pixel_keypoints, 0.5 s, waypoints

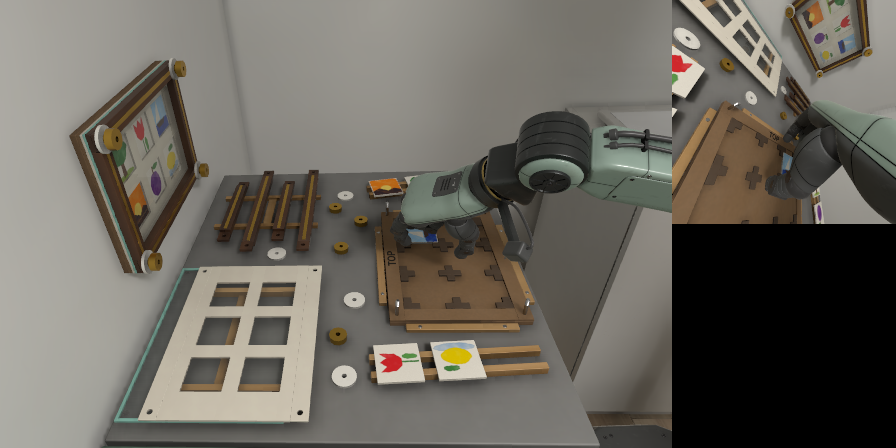R 150 31 730, 16 51 84, -93 -21 31, 44, tips 19 13 149, 20 99 150, 8 52 89, -14 48 79. Base. Camera 1306, -4 -81 -58

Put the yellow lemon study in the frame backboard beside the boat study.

R627496433625556464581564423t500500500i500500500m500500500r500500500 B500500500
